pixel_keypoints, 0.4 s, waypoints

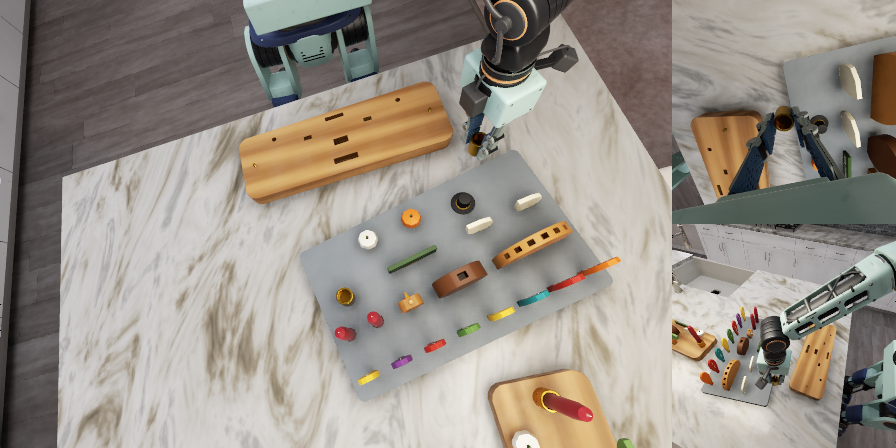R 251 -146 644, 18 31 93, 45 82 -36, 29. Camera 700, -17 -31 -94

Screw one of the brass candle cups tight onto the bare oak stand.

R634270516612333510632348517
